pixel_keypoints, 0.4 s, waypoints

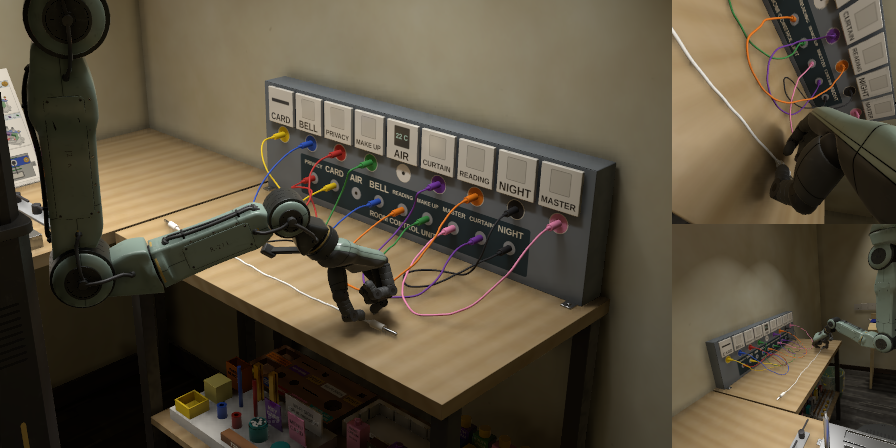R 63 168 1648, 31 95 7, 71 -28 65, 8, tips 22 37 128, 24 75 130, 7 52 89, -13 48 80. Camera 1620, 0 -92 -39

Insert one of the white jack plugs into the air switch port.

R513557504529654505538647503t500502500i500500500m500500501r500501500
